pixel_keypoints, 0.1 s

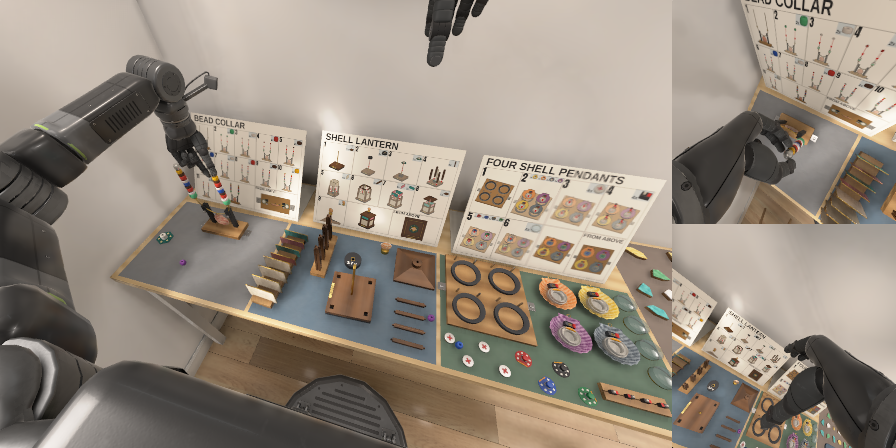R 115 -215 284, 0 65 76, 25 -74 63, 96, tips 15 -12 123, 21 106 124, 4 106 125, -13 107 122, -28 104 102. L -327 -140 645, 36 82 43, 62 13 -77, 17, tips 15 -31 125, 24 -63 125, 6 -63 125, -10 -41 66, -21 -39 60. Base. Head 15 49. Camera 656, 0 -65 -76

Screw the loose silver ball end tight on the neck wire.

R645071501t500500500 L335360470379417507372423493t500500500i500500500m500500500r500500500l500500500 B500500500 E500500
